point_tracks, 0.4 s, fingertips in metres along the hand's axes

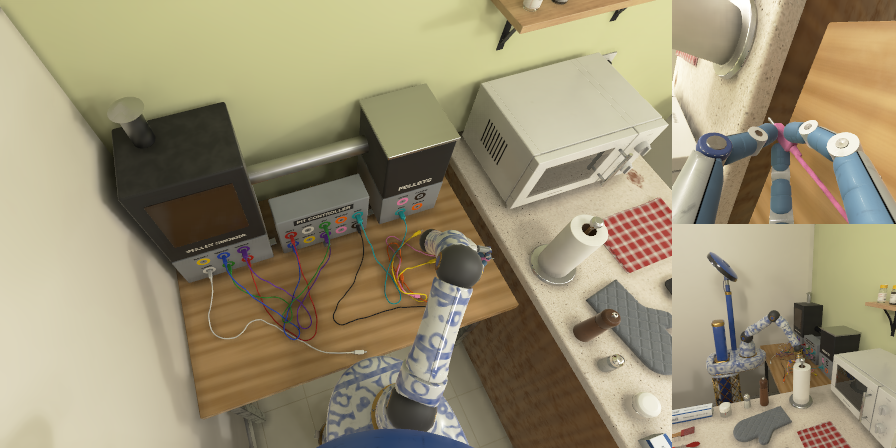R 474 112 1357, 78 24 58, -62 43 66, 10, tips 0 -15 147, 12 2 146, -11 2 146. Base. Camera 1335, -1 -49 -87
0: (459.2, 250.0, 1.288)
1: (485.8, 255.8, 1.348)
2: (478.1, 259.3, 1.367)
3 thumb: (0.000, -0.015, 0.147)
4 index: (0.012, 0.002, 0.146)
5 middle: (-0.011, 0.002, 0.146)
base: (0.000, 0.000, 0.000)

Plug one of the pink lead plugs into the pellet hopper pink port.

0: (462.0, 236.4, 1.209)
1: (491.9, 241.3, 1.263)
2: (486.7, 244.2, 1.277)
4 index: (-0.004, 0.001, 0.138)
5 middle: (0.005, 0.001, 0.138)
